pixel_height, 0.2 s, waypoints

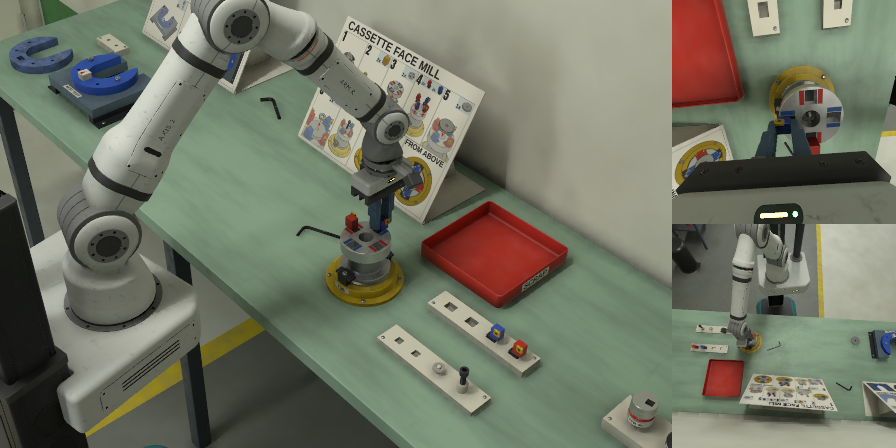R 92 1129 1387, 1 100 0, -76 1 -65, 19. Camera 1255, 0 64 77, 100 -1 0

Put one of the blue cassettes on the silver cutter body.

R380220123500500500511
